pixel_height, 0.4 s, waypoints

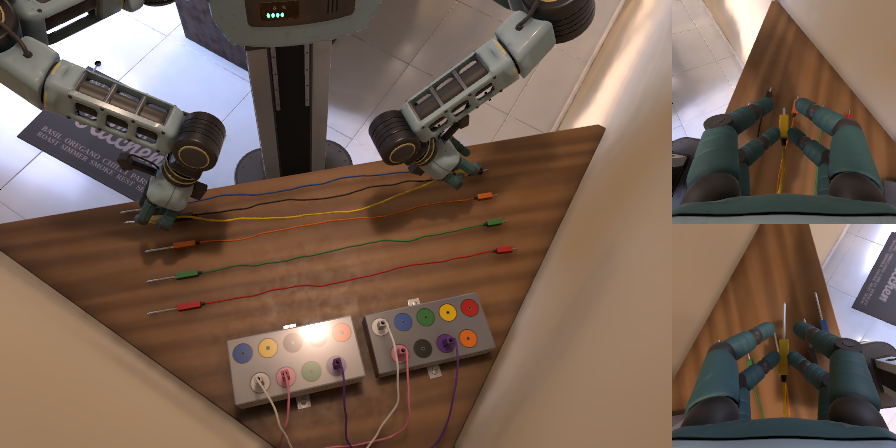R -289 805 385, -53 84 -14, 1 17 99, 18, tips 19 -17 131, 19 17 131, -19 11 129, -19 -12 130. L 287 802 501, 73 66 19, 40 -17 -90, 21, tips 19 19 131, 19 -18 131, -19 -11 129, -19 11 129. Base. Camera 906, 5 91 42, 100 -5 0

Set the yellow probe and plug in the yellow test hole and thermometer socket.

R161216181477531459499t500500500i500500500m500480489r500520490 L476168173463468528501t500500500i500500500m500520489r500479490 B500500500
